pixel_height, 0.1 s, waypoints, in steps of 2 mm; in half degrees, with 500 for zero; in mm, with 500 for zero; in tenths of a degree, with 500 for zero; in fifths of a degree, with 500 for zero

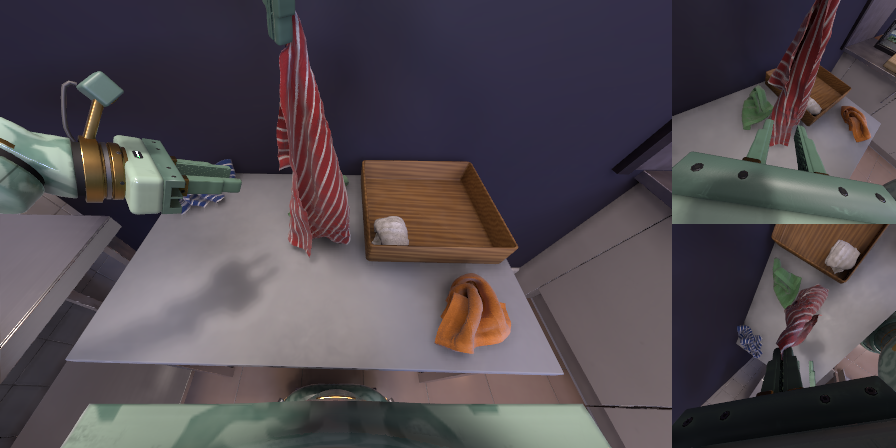R -65 65 340, -16 95 26, 64 30 -71, 2. L -172 234 273, 65 54 54, 64 -1 -77, 30. Base. Head 0 52. Camera 1337, 0 79 62, 100 0 0

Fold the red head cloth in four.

R280026636500499500499 L225178552 B500500500 E501500
